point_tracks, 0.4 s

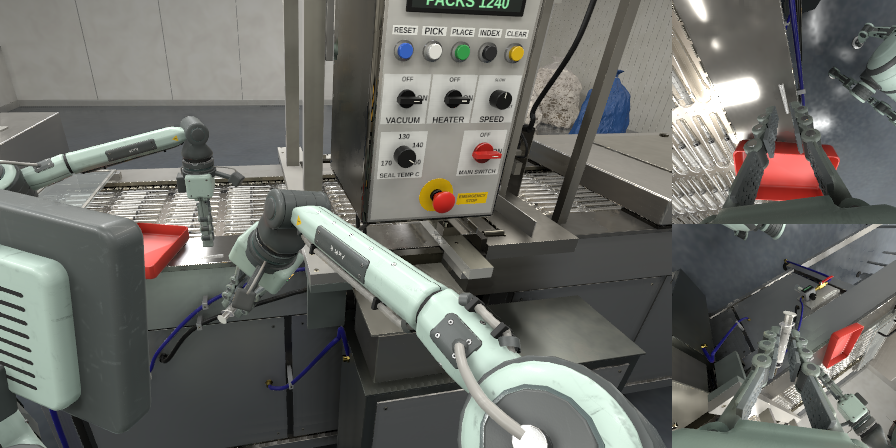R -157 124 640, -46 58 68, -78 -63 1, 11. L -296 28 928, -3 89 46, 20 46 -87, 19. Camera 1446, 4 -89 -46
0: (261.5, 262.5, 0.558)
1: (244.2, 307.2, 0.639)
2: (228.9, 294.7, 0.640)
10: (200.7, 186.8, 0.873)
11: (206.3, 239.1, 0.912)
12: (207.6, 231.0, 0.945)

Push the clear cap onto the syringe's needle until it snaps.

0: (261.5, 262.6, 0.558)
1: (241.3, 304.9, 0.639)
2: (231.7, 296.9, 0.640)
10: (202.5, 198.8, 0.886)
11: (207.9, 249.8, 0.924)
12: (209.2, 241.4, 0.958)
